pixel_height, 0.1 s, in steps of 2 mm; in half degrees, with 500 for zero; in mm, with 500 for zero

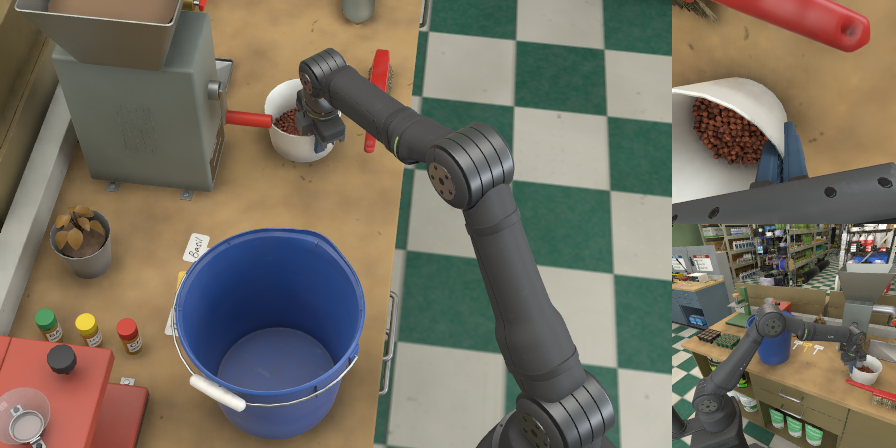R -12 1451 1163, -5 99 9, 47 11 -88, 3. Camera 2401, 1 83 56, 100 -2 0

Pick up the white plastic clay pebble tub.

R317137482499500500498
